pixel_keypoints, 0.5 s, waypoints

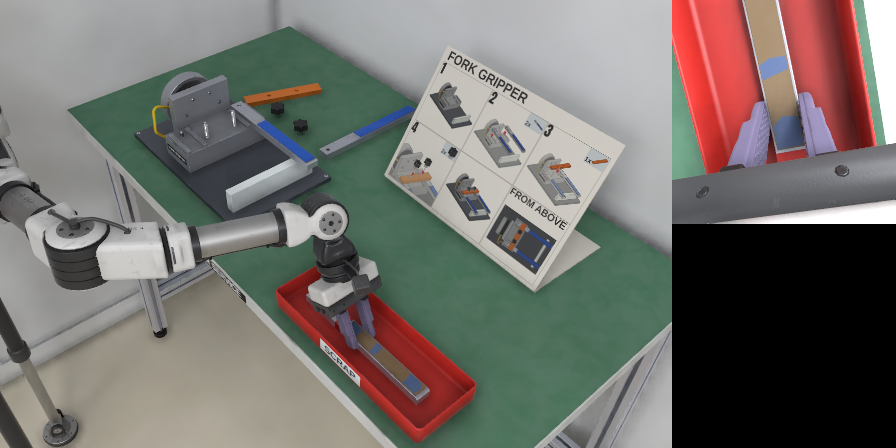R 41 186 1182, 27 88 38, -77 43 -47, 28. Base. Camera 949, 0 -73 -68

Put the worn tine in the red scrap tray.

R504572500539648504507680496 B500500500
